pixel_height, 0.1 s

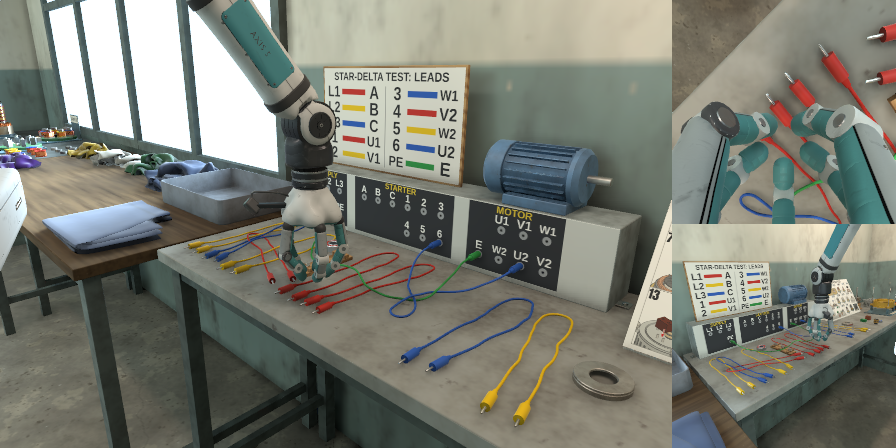R -45 338 793, 0 100 0, 78 0 63, 28, tips 0 -22 146, 21 -7 147, 13 18 146, -14 18 146, -21 -6 146. Camera 403, 0 31 95, 100 1 0

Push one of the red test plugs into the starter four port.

R311285035500499500501t500501500i500500500m500500500r500500500l500500500
